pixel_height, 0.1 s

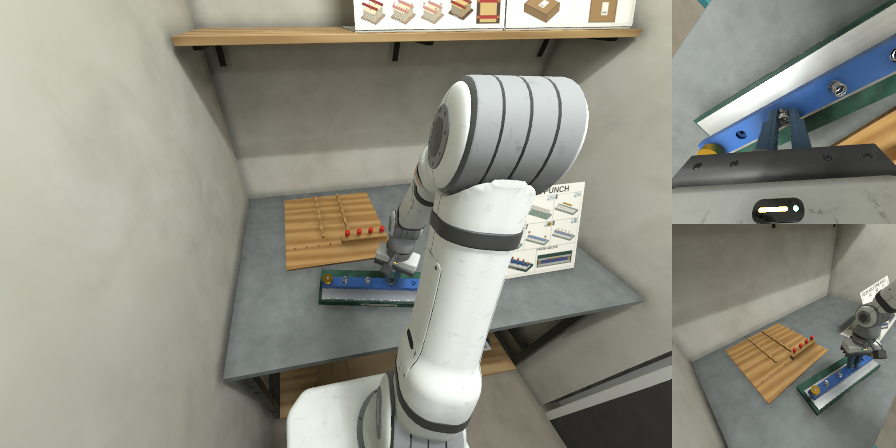R 167 614 430, 0 100 0, -89 0 45, 13. Base. Camera 692, 0 67 74, 100 0 0

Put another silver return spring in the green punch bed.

R390279076500500500510 B500500500
